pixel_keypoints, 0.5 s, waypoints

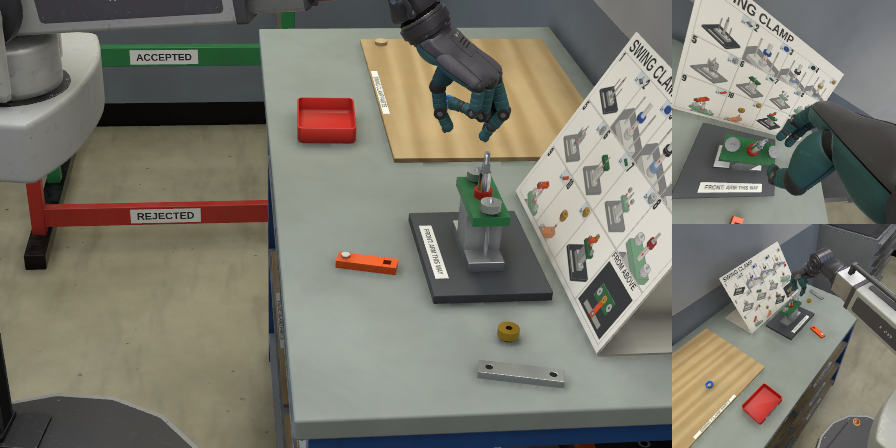R 171 -128 1405, -3 86 51, 95 19 -26, 36, tips 15 22 122, 24 73 123, 7 73 123, -9 31 78, -19 32 70. Camera 1661, 3 -86 -50

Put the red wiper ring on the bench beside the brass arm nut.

R660239511628368503673367517t500500500m500499500r500500499l501500499
